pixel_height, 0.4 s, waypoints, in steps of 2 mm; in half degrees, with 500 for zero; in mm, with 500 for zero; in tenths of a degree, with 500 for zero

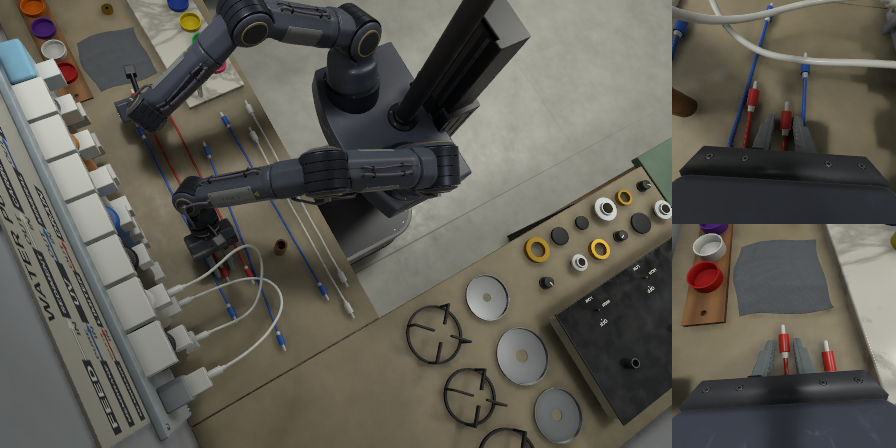R -305 1211 668, -31 77 56, 88 0 48, 26. L -53 1212 229, 31 77 -56, -87 0 -49, 26. Base. Camera 2087, 18 94 28, 98 -18 0

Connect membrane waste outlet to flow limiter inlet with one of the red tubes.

R136099438500500500474 L223268438500500500474 B500500500
